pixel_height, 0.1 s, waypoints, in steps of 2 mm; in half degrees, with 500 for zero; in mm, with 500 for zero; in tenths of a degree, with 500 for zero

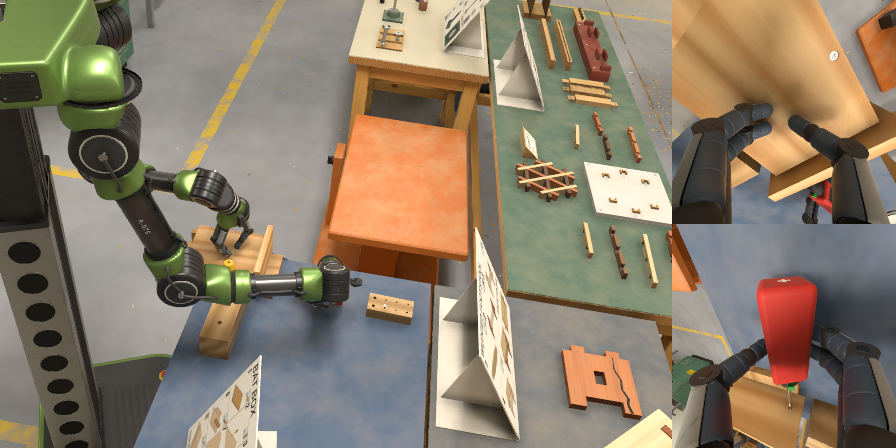R 80 1277 1257, -11 92 37, -9 36 -93, 35, tips 0 -23 142, 12 29 147, -12 29 147. L -161 1234 1357, -1 100 -1, 78 1 62, 16, tips 0 13 141, 12 -20 143, -12 -20 143. Base. Camera 2108, 6 64 77, 100 -9 0

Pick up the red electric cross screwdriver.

R317291414499499502485t500530486i500470489m500470489 L233251428501500499516t500512504i500496504m500497504 B500500500
